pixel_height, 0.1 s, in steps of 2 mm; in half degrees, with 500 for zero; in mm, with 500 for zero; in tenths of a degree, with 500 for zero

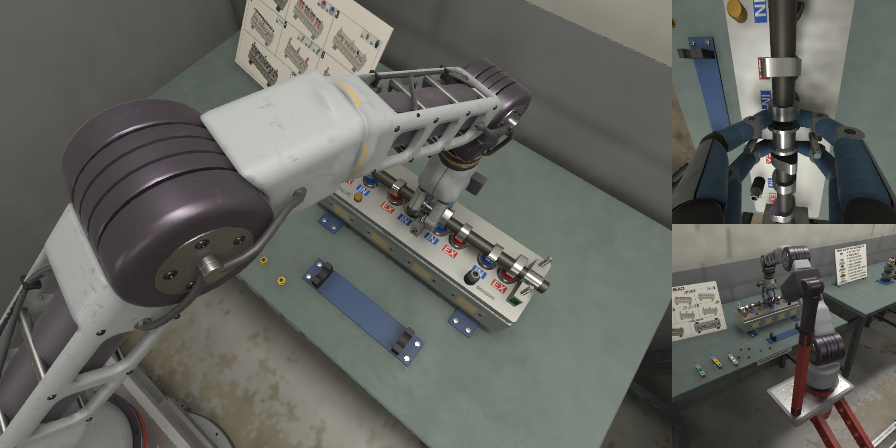R 161 605 312, -6 100 -7, 63 9 77, 21, tips 19 -18 145, 18 19 146, -18 19 145, -18 -19 146. Base. Camera 1639, -1 91 42, 100 1 0

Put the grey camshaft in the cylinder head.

R430207519500500500482t499535478i500450462m500451465r500551462
